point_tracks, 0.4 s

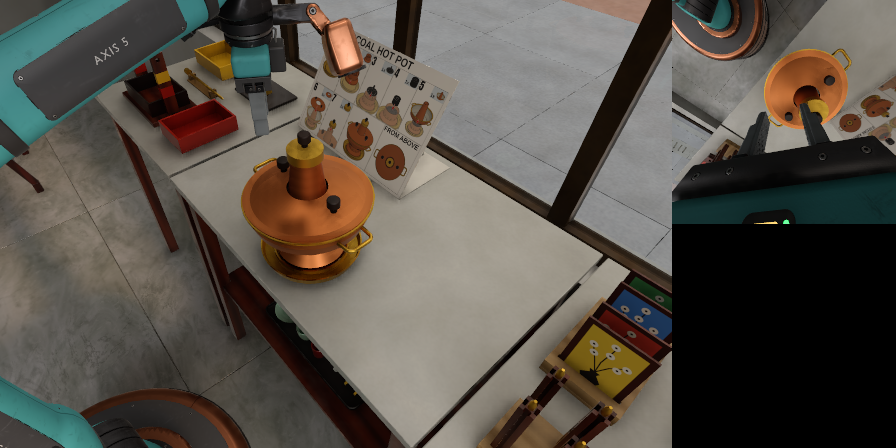R -114 -163 671, 1 69 72, -13 -72 69, 44. Camera 1545, -1 -69 -72
0: (248.3, 37.7, 0.584)
1: (260.6, 127.9, 0.649)
2: (259.9, 104.9, 0.693)

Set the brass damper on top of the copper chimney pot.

0: (243.5, 37.8, 0.579)
1: (256.0, 128.9, 0.643)
2: (255.7, 105.8, 0.687)
